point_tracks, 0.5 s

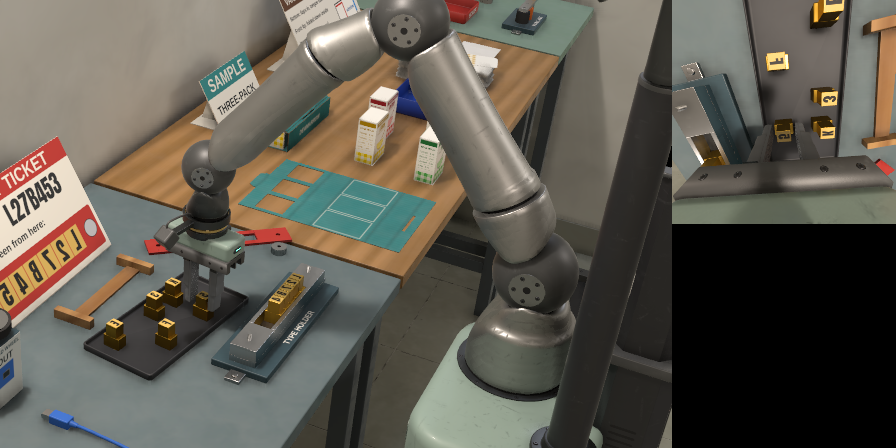R -202 111 1689, -10 86 50, -86 -33 39, 31. Camera 1006, 10 -86 -50
0: (205.0, 228.3, 1.629)
1: (215.6, 302.0, 1.679)
2: (188.2, 290.1, 1.699)

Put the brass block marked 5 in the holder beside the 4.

0: (205.5, 217.7, 1.620)
1: (207.8, 288.5, 1.676)
2: (196.9, 283.8, 1.684)
